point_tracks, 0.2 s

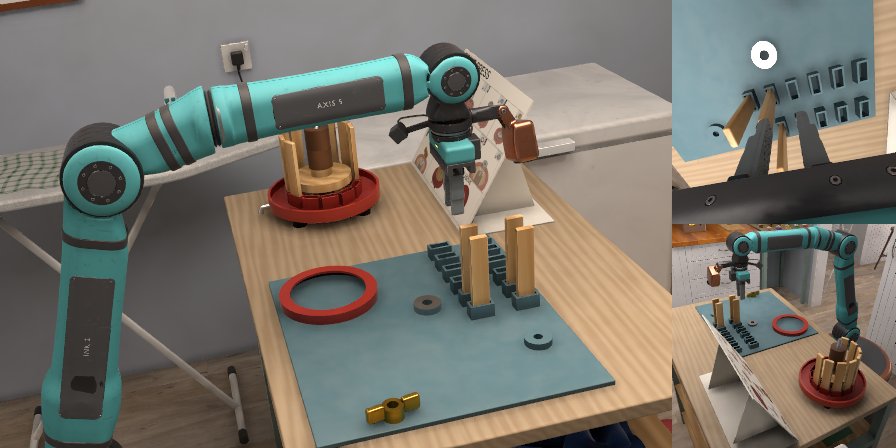R 198 -35 1482, 11 89 44, -16 -42 89, 27. Base. Camera 820, -11 -90 -43
0: (449.8, 134.7, 1.429)
1: (457.3, 207.5, 1.461)
2: (449.4, 196.2, 1.503)
base: (0.000, 0.000, 0.000)

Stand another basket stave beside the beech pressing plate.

0: (464.2, 142.6, 1.409)
1: (472.2, 216.4, 1.440)
2: (462.5, 205.2, 1.482)
